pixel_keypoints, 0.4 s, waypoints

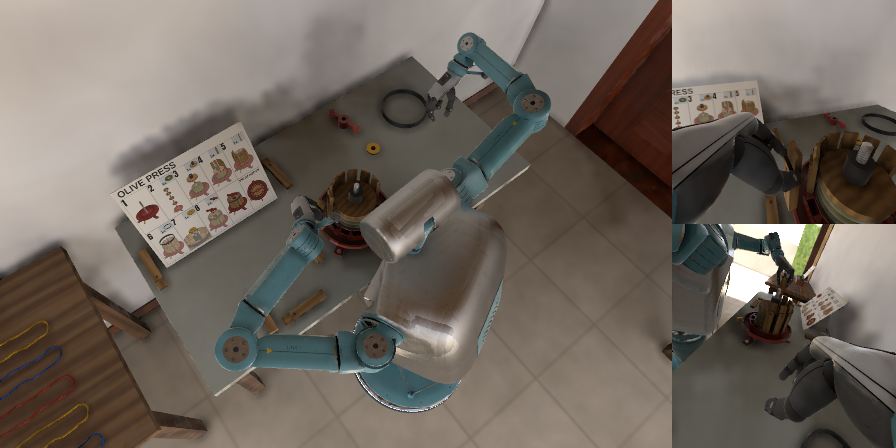R 333 -347 1461, 11 70 71, -93 33 -18, 19, tips 15 23 125, 15 71 126, 6 43 74. L -48 -44 1281, 44 -4 89, 67 68 -30, 13, tips 15 -27 125, 15 -65 125, 7 -45 63. Base. Camera 2107, 1 -43 -90

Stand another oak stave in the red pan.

R604286500608334500596341499t500500500i500500500m500500500 L472471529497475526492467523t501489498i501510497m500500501 B500501500
